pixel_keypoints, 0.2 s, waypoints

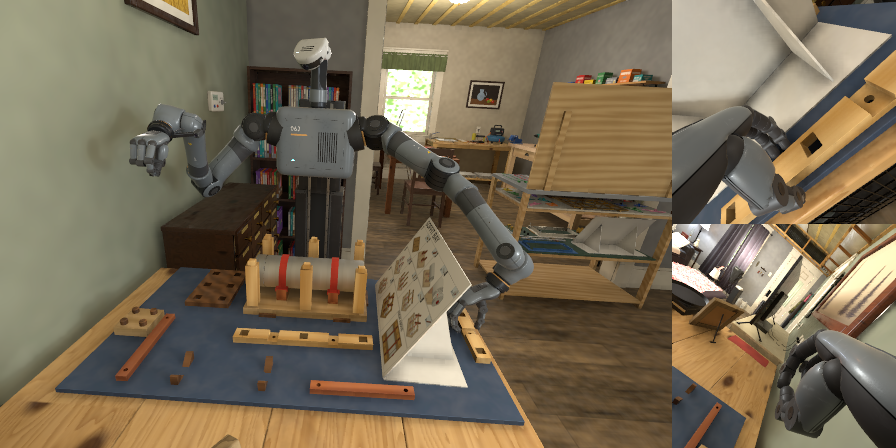R -470 -121 838, -4 100 -8, 4 -8 -100, 0, tips 16 40 107, 24 51 108, 6 44 69, -13 41 61. L 372 286 946, -5 98 20, 100 6 -3, 49, tips 17 -14 123, 26 -79 124, 6 -79 125, -15 -79 121. Base. Camera 1322, 5 -94 -34

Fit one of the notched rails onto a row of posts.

R319359499t500501499i500498499m500500500r500500500 L633589501642649501615647501t500500500i500499500m500500500r500500500 B500500500
